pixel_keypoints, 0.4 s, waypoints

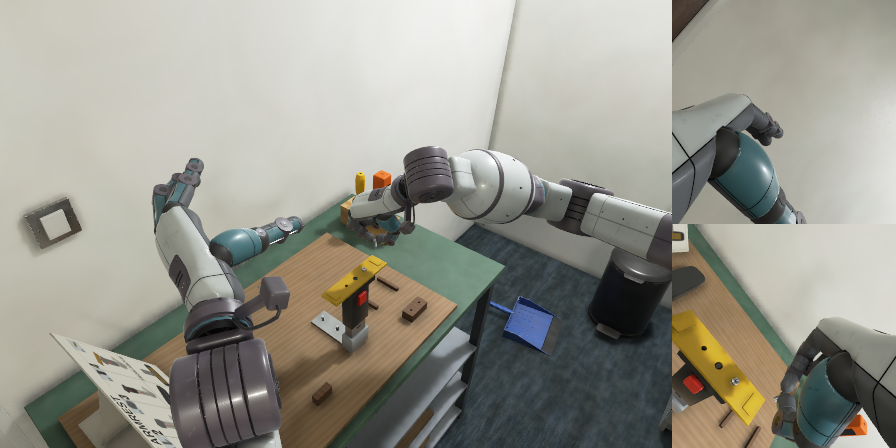R 88 34 1065, 15 62 77, -87 -28 40, 0, tips 24 45 134, 27 69 136, 9 55 81. L -118 -30 592, 32 -49 81, 88 47 -7, 119, tips 21 13 152, 30 -130 154, 6 -130 154. Camera 968, -3 -80 -61

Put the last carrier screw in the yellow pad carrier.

R508508444517561451508558449t501505497i501496497m500500500 L349540499453502500357426500
